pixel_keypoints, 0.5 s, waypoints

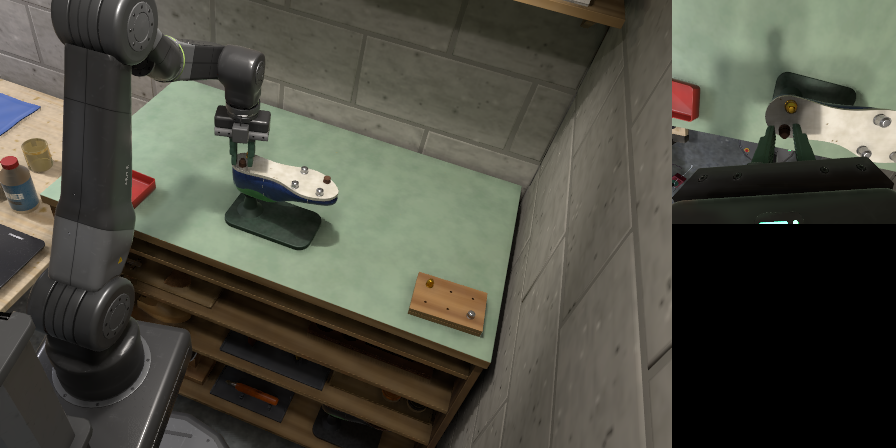R -207 -143 1217, -13 70 70, 99 11 8, 24. Base. Camera 962, 13 -70 -71

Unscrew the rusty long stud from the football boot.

R407334500401402501411403499 B500500500
